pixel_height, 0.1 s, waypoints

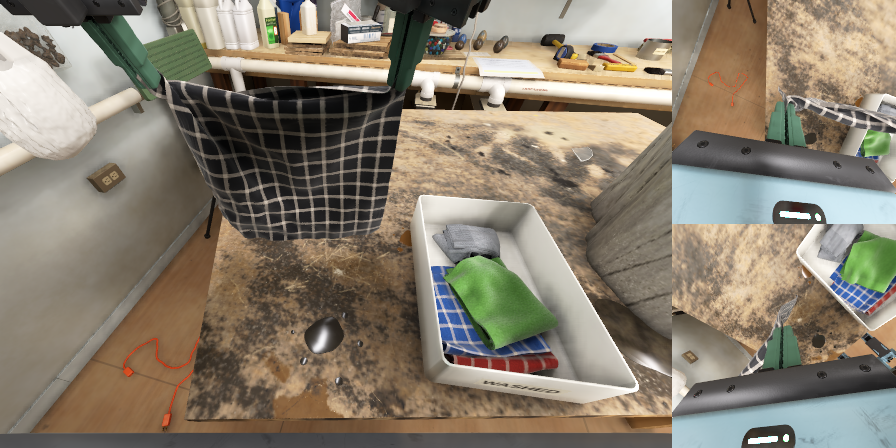R 76 98 329, -1 96 27, 72 20 -66, 2. L -225 97 331, 0 93 37, 100 0 0, 2. Base. Head 0 47. Camera 482, 0 73 68, 100 0 0

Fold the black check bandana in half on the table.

R407057403500500500498 L127055405500500500498 B500500500 E500501
